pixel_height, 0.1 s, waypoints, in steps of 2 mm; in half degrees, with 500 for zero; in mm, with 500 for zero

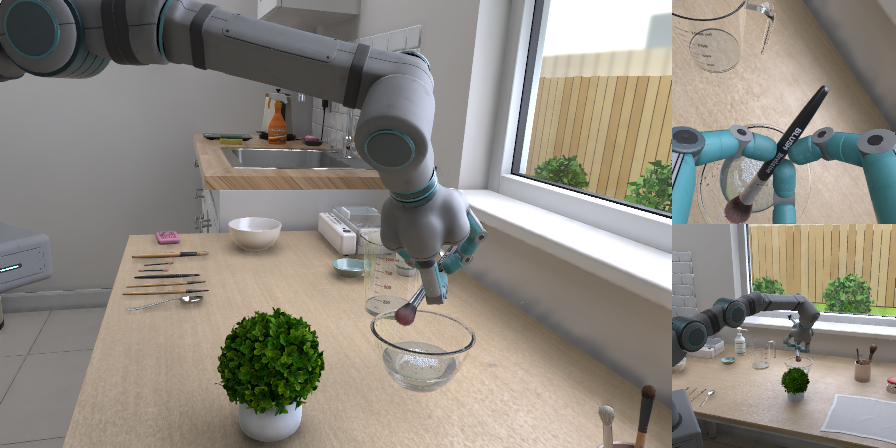R 169 256 712, 37 78 50, 75 7 -66, 12, tips 0 -19 160, 12 8 159, -12 7 159. Camera 1161, 1 25 97, 100 -5 0

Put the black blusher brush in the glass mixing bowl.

R440275453500500500488t500507496i500494498m499495499
